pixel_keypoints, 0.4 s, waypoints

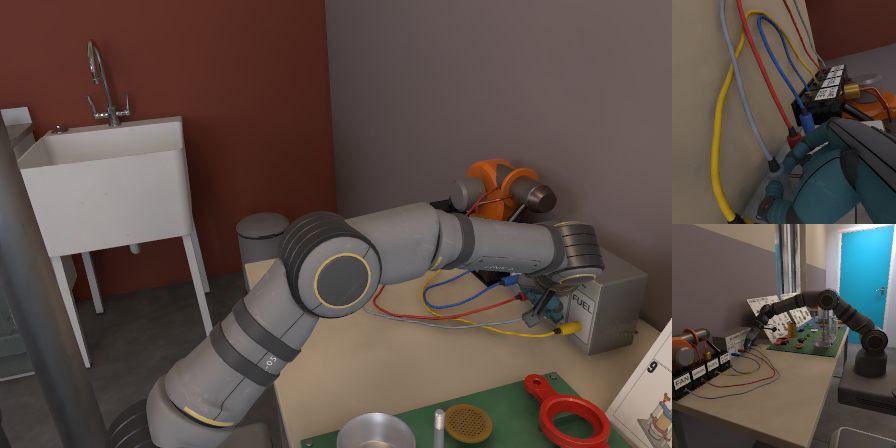R 333 139 793, 48 73 48, -30 -38 88, 4, tips 17 28 91, 15 51 93, 6 38 52. Base. Camera 509, -6 -91 -42

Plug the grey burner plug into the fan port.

R686551500715637497703623502t500498500i500502500m500500500 B500500500
